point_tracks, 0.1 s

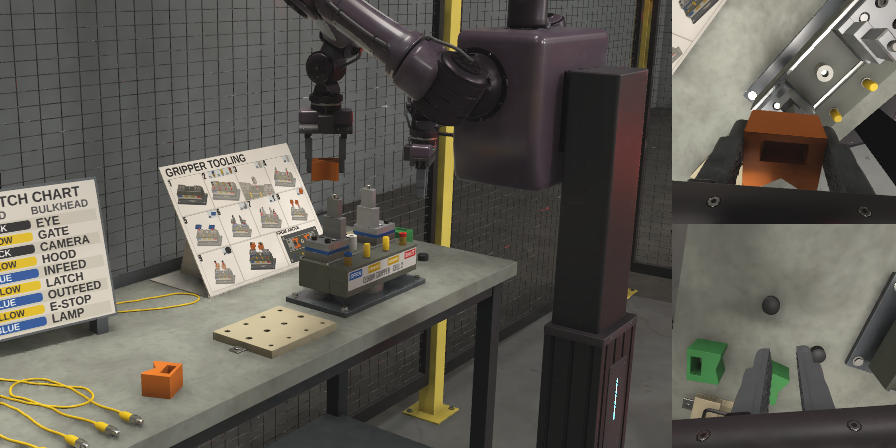R 204 -75 2250, -2 97 26, -23 25 -94, 20. L -22 -120 1981, -1 97 25, 100 1 0, 56. Base. Camera 657, 1 -97 -25
0: (422.7, 141.8, 2.219)
1: (421.6, 189.7, 2.269)
2: (419.1, 193.3, 2.232)
10: (325.0, 108.7, 1.950)
11: (342.5, 165.9, 1.981)
12: (306.5, 165.5, 1.981)
base: (0.000, 0.000, 0.000)

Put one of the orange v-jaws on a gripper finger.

0: (422.8, 141.8, 2.219)
1: (421.7, 189.8, 2.269)
2: (419.2, 193.3, 2.231)
10: (341.5, 104.7, 1.975)
11: (355.8, 161.9, 1.998)
12: (326.0, 160.1, 2.014)
